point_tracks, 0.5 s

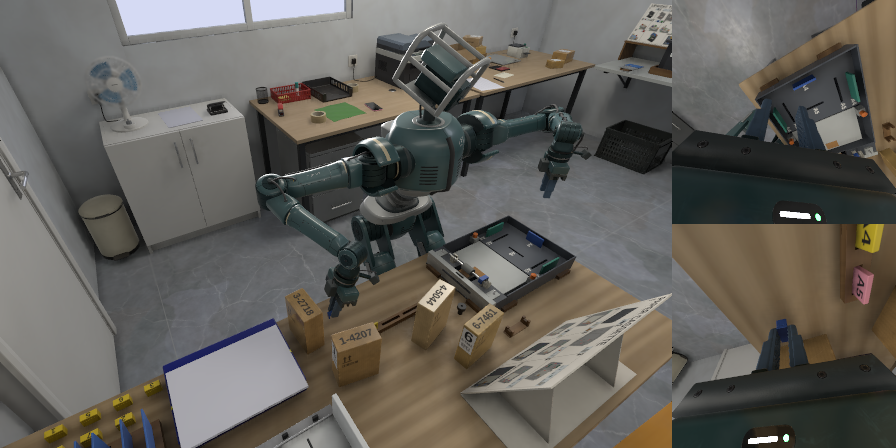R -7 249 1069, -24 81 54, 39 59 -71, 13. L 703 -111 1246, 2 79 61, -20 60 -78, 35. Base. Camera 1673, -2 -79 -61
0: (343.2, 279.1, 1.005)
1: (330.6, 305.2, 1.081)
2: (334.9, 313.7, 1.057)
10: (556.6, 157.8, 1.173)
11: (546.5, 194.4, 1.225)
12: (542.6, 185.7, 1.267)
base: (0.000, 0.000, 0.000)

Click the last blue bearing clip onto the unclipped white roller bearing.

0: (366.1, 265.9, 1.018)
1: (355.3, 294.3, 1.092)
2: (361.4, 297.5, 1.085)
10: (556.7, 157.8, 1.173)
11: (546.6, 194.5, 1.224)
12: (542.7, 185.8, 1.267)
